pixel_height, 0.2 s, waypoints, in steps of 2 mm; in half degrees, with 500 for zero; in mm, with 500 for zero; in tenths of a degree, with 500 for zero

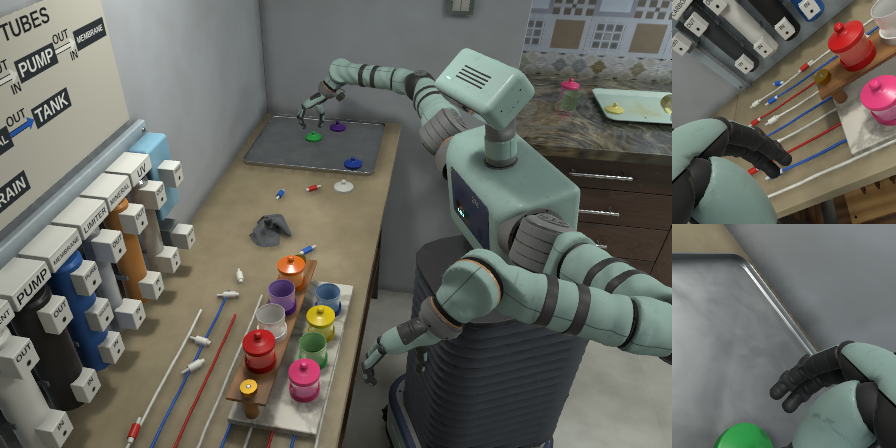R -81 801 1676, 0 100 -1, -100 0 -1, 40, tips 12 13 104, 20 66 105, 5 66 106. L 92 664 532, 0 100 0, 98 0 20, 64, tips 13 -1 105, 20 -77 105, 5 -78 105. Base. Camera 1727, 0 59 81, 100 0 0

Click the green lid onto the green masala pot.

R311125456501502500501t500500501i500500500m500500500 L395370531500500500501t500500500i500500500m500500500 B500500500
